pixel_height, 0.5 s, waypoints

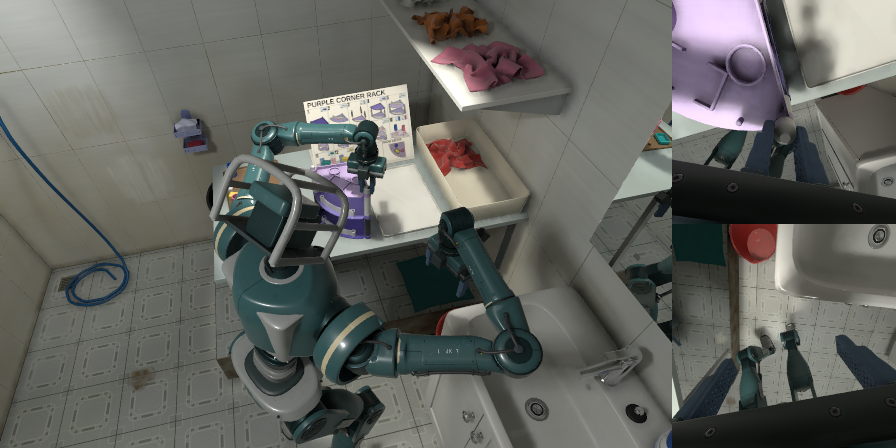R 232 937 654, 0 100 0, 52 0 -86, 110. L 44 928 990, 1 100 0, 95 -1 -32, 22. Base. Camera 1165, -4 74 67, 100 6 0

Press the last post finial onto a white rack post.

R444275227500500499500 L366186245500500500511 B500500500
